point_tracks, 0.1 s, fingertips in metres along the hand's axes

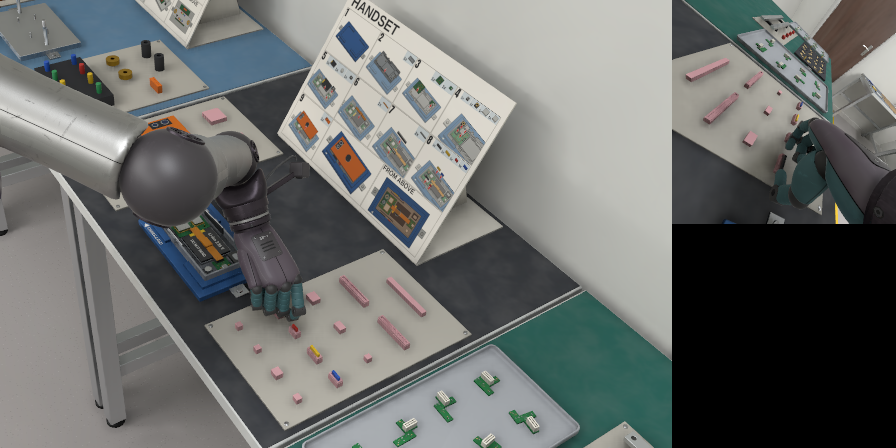R -87 124 1339, -8 76 64, 57 56 -60, 19, tips 17 23 107, 17 71 107, 6 44 74, -10 40 66, -21 39 60. Base. Camera 979, 7 -76 -64
0: (279.2, 246.4, 1.261)
1: (269.5, 298.6, 1.350)
2: (283.3, 314.8, 1.327)
3 thumb: (0.017, 0.023, 0.107)
4 index: (0.017, 0.071, 0.107)
5 middle: (0.006, 0.044, 0.074)
6 ring: (-0.010, 0.040, 0.066)
7 little: (-0.021, 0.039, 0.060)
base: (0.000, 0.000, 0.000)

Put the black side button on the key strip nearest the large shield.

0: (279.1, 247.8, 1.262)
1: (269.5, 299.9, 1.351)
2: (283.2, 315.9, 1.328)
4 index: (0.017, 0.070, 0.107)
7 little: (-0.021, 0.039, 0.059)
